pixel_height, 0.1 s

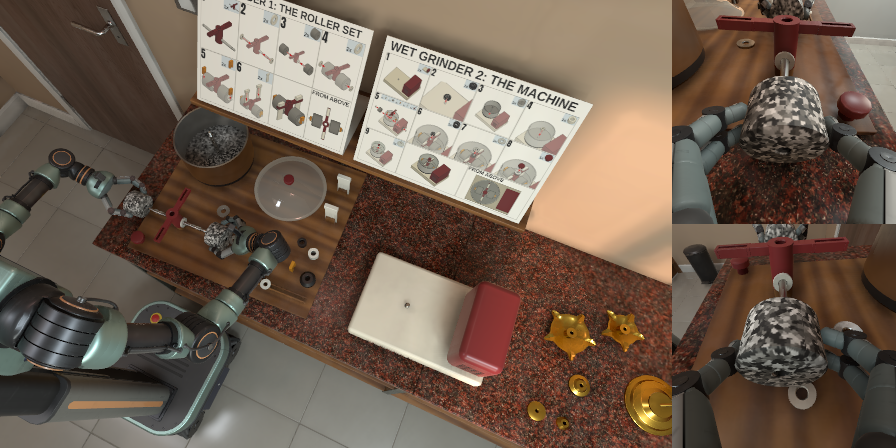R -354 1236 469, -80 50 33, 38 0 93, 68, tips 0 -45 145, 12 40 141, -12 40 141. L -636 1242 585, 81 47 -34, -39 0 -92, 68, tips 0 44 145, 12 -41 143, -12 -42 143. Base. Camera 1300, 0 92 38, 100 0 0

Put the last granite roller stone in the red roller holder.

R219235066500500500485t500534491i500475494m500478496 L136202057499500498485t500466492i500524495m500526494 B500500500
